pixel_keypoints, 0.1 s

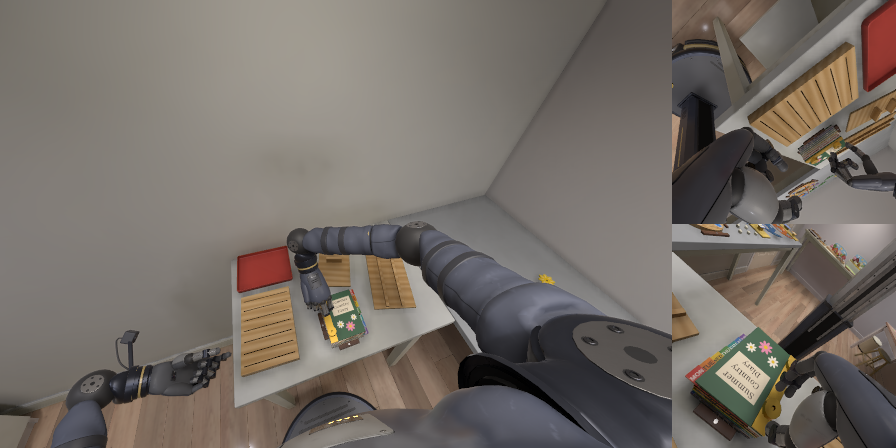R -42 244 705, 0 68 73, 43 66 -62, 36, tips 15 22 124, 23 72 126, 7 73 126, -10 40 66, -21 39 60. L -284 319 549, 93 -35 9, -16 -62 -76, 19, tips 15 -23 124, 15 -71 125, 7 -43 74, -10 -40 66, -21 -39 59. Base. Camera 772, 0 -68 -74

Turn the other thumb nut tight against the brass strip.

R484589511483607504489624515t499501500m500501500r500500500l501500500 L336721500381690505388694495t500500500i500500500m500500500r500500500l500500500 B500500500
